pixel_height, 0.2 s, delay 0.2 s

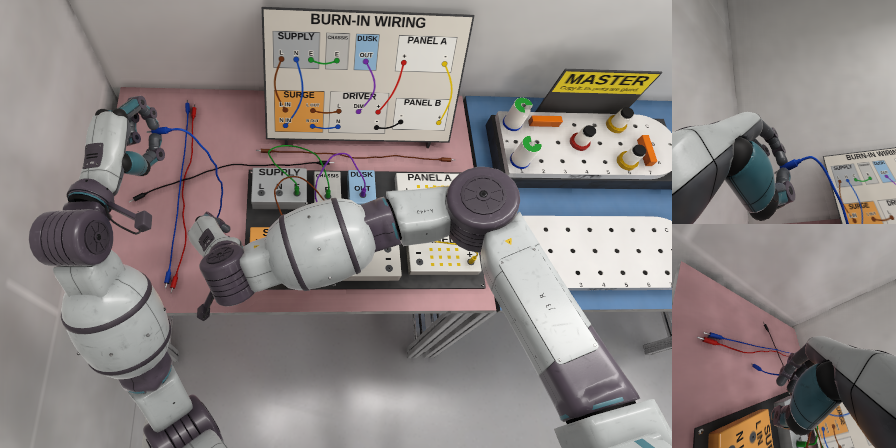R -160 1053 432, 28 89 36, -73 -5 68, 33, tips 21 31 153, 34 85 155, 9 85 155. L -262 765 518, 34 66 67, 25 63 -74, 0, tips 26 -45 133, 30 -69 134, 9 -56 78. Base. Camera 1201, 7 91 41, 100 -7 0

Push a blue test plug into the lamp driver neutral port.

R202247103505506540501t500499500i500500500m500500500 L153129437500500500501t502490496i500512492m500500500 B500500500
